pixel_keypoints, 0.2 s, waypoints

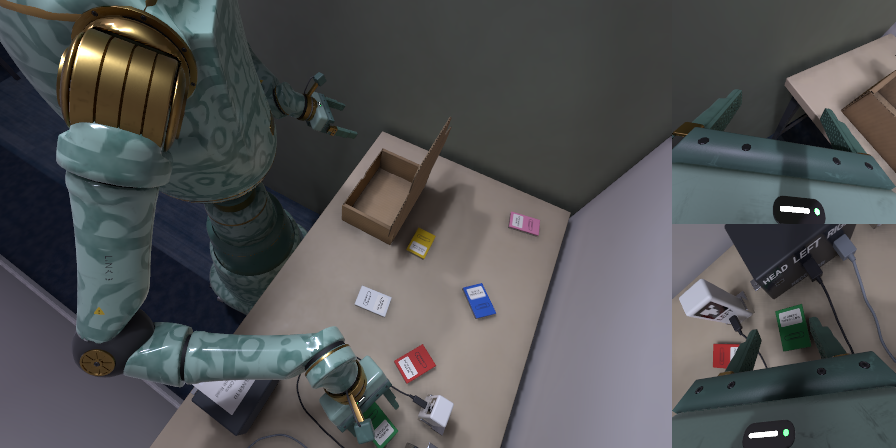R 74 354 605, 43 74 52, -77 60 -21, 68. L 30 -305 969, 82 6 58, 28 83 -48, 110. Base. Camera 765, 1 -49 -87

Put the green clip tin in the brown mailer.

R519737499557760509522814495 L474328500 B500500500
